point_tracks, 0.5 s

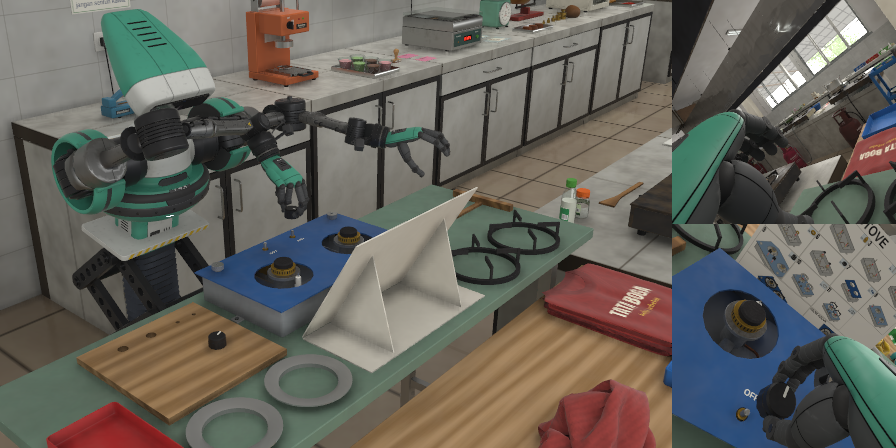R -112 -36 1894, 0 92 40, 76 26 -59, 29, tips 15 25 125, 24 69 125, 7 68 125, -10 43 56, -22 42 51. L 254 -163 2002, 69 72 12, -69 59 43, 73, tips 15 -3 125, 21 -91 126, 4 -91 125, -12 -91 122, -27 -91 108. Base. Camera 872, 0 -92 -40
0: (289.0, 162.6, 1.846)
1: (283.0, 206.0, 1.909)
2: (297.3, 210.8, 1.880)
3: (0.015, 0.025, 0.125)
4: (0.024, 0.069, 0.125)
5: (0.007, 0.068, 0.125)
6: (-0.010, 0.043, 0.056)
7: (-0.022, 0.042, 0.051)
10: (400.8, 127.5, 1.988)
11: (418.7, 171.9, 2.022)
12: (445.0, 149.8, 1.981)
13: (0.015, -0.003, 0.125)
14: (0.021, -0.091, 0.126)
15: (0.004, -0.091, 0.125)
16: (-0.012, -0.091, 0.122)
17: (-0.027, -0.091, 0.108)
base: (0.000, 0.000, 0.000)

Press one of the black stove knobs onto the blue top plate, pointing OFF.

0: (288.7, 167.5, 1.857)
1: (284.8, 211.3, 1.915)
2: (295.1, 214.6, 1.895)
3: (0.017, 0.050, 0.117)
4: (0.022, 0.057, 0.122)
5: (0.006, 0.056, 0.120)
7: (-0.021, 0.041, 0.051)
10: (400.6, 127.2, 1.988)
11: (418.6, 171.6, 2.022)
12: (444.9, 149.5, 1.981)
15: (0.004, -0.091, 0.126)
16: (-0.013, -0.091, 0.122)
17: (-0.027, -0.093, 0.107)
